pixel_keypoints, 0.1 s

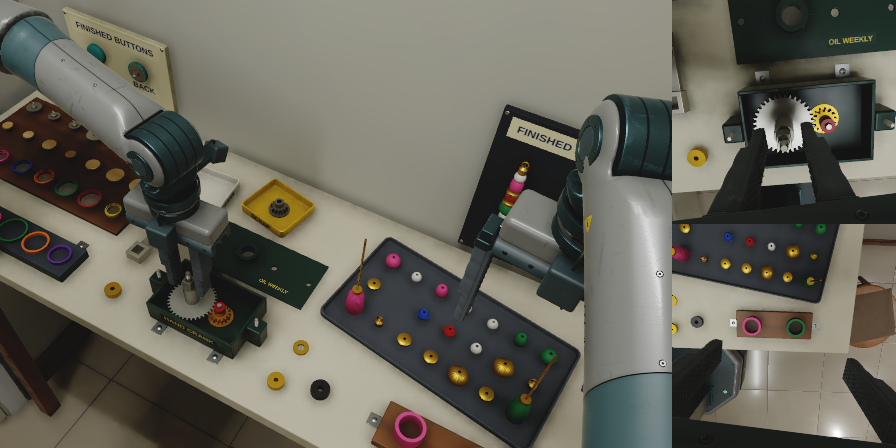R 191 118 617, -7 65 76, 83 46 -31, 128. L -215 82 901, -7 65 76, 91 35 -21, 36. Camera 822, 7 -65 -76

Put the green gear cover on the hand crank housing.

R731568499623619500759733499 L341486478
